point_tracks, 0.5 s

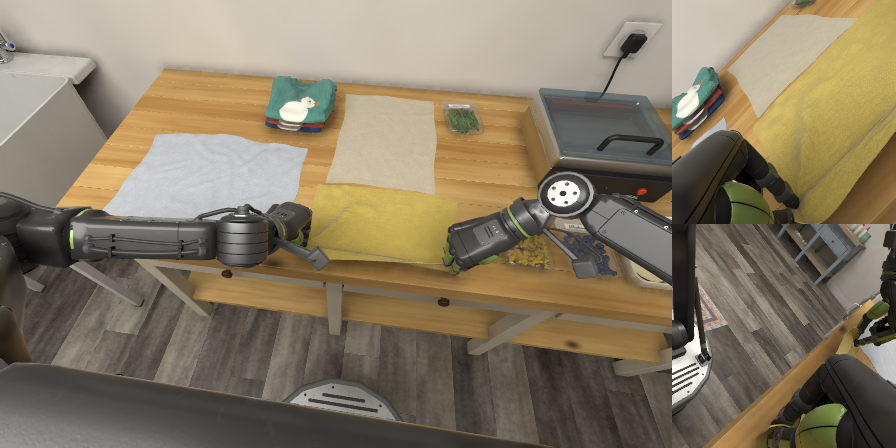R 231 89 606, -7 51 85, -97 16 -17, 0, tips 14 39 126, 17 50 125, 7 45 63, -10 43 56, -22 42 51. L -70 39 638, 3 50 86, -35 82 -46, 0, tips 14 -38 125, 18 -50 125, 7 -45 64, -10 -43 56, -22 -42 51. Base. Head 8 56. Camera 1427, 0 -55 -83
0: (484.2, 240.0, 0.503)
1: (459.5, 268.2, 0.608)
2: (450.1, 270.1, 0.604)
3: (0.014, 0.039, 0.126)
4: (0.017, 0.050, 0.125)
5: (0.007, 0.045, 0.063)
6: (-0.010, 0.043, 0.056)
7: (-0.022, 0.042, 0.051)
10: (292.0, 210.1, 0.534)
11: (298.7, 246.2, 0.633)
12: (302.6, 237.9, 0.643)
13: (0.014, -0.038, 0.125)
14: (0.018, -0.050, 0.125)
15: (0.007, -0.045, 0.064)
16: (-0.010, -0.043, 0.056)
17: (-0.022, -0.042, 0.051)
base: (0.000, 0.000, 0.000)
head: (0.141, 0.976)

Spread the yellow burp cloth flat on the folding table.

0: (480.6, 247.6, 0.508)
1: (457.7, 275.7, 0.611)
2: (448.3, 277.7, 0.608)
3: (0.017, 0.063, 0.118)
4: (0.021, 0.032, 0.117)
5: (0.006, 0.044, 0.063)
6: (-0.011, 0.043, 0.056)
7: (-0.021, 0.042, 0.051)
10: (290.6, 218.3, 0.539)
11: (297.5, 253.2, 0.637)
12: (301.4, 244.9, 0.647)
13: (0.016, -0.051, 0.121)
14: (0.019, -0.039, 0.121)
15: (0.007, -0.045, 0.063)
17: (-0.021, -0.041, 0.051)
head: (0.139, 0.976)
